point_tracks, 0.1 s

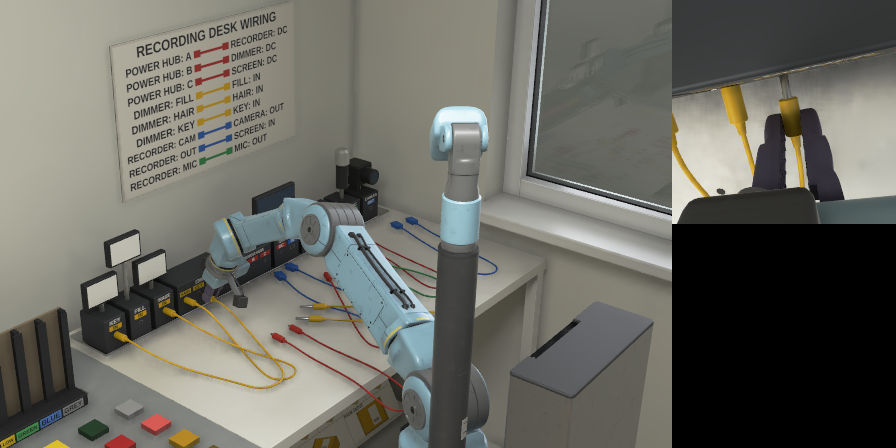R -278 157 2323, -35 69 63, 64 -32 70, 12. Base. Camera 1155, 1 -91 -41
0: (223.7, 258.1, 2.247)
1: (202.7, 297.4, 2.311)
2: (213.3, 292.0, 2.334)
base: (0.000, 0.000, 0.000)

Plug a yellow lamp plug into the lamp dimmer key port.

0: (219.2, 256.3, 2.255)
1: (200.2, 294.4, 2.324)
2: (206.9, 291.0, 2.338)
